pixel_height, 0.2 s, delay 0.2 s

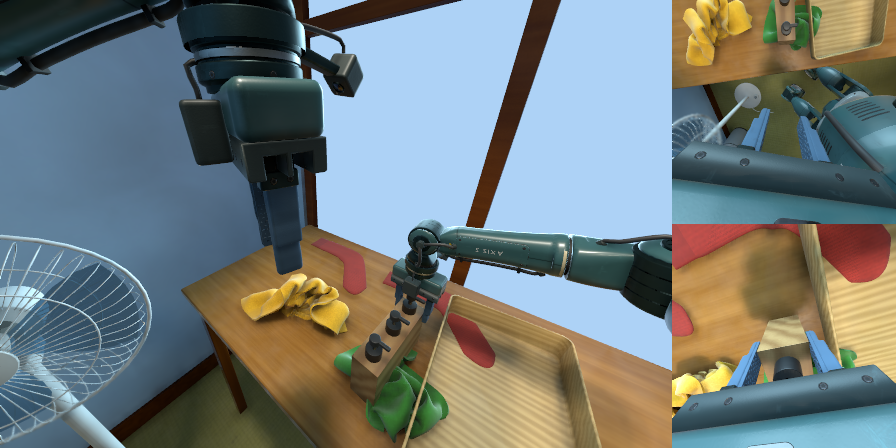R 189 443 400, 0 100 0, 74 0 -67, 60. L -51 108 172, 2 100 0, 50 -1 -87, 39. Base. Camera 544, 0 46 89, 100 0 0

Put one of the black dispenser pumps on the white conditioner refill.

R409307101500500500490 B500500500
